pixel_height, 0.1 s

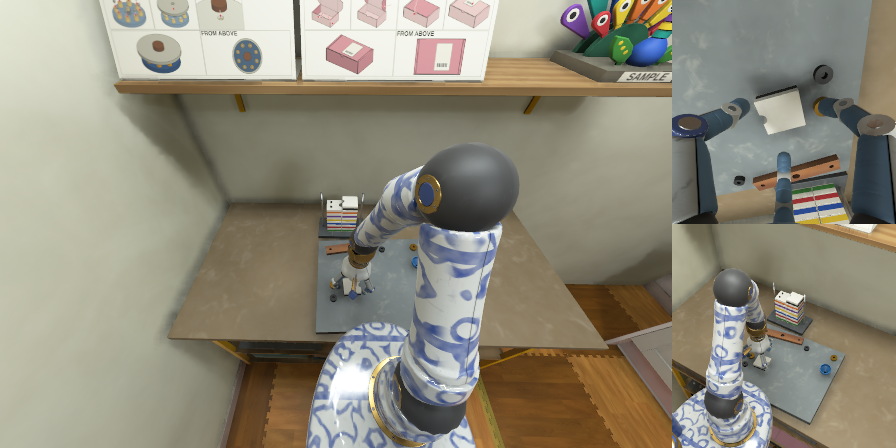R 53 691 349, -7 100 6, -76 -9 65, 82, tips 0 -49 147, 43 25 146, -43 25 146. Base. Camera 777, 0 75 66, 100 0 0

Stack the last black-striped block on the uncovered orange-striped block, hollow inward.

R351281085500500500501t500500500i500500500m500500500 B500501500
